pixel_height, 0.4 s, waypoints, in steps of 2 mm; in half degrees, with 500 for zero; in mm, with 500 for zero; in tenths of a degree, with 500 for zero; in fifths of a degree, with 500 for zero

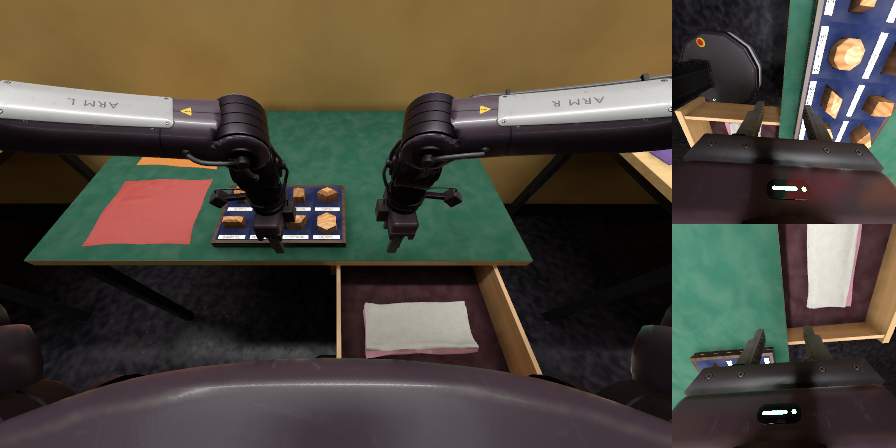R 125 466 296, -1 100 0, 0 0 -100, 55. L -127 468 295, 0 100 1, 0 -1 100, 55. Base. Head 0 54. Camera 1389, 0 82 58, 100 0 0

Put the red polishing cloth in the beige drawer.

R389235461 L280236460500500500500 B505619501 E499500
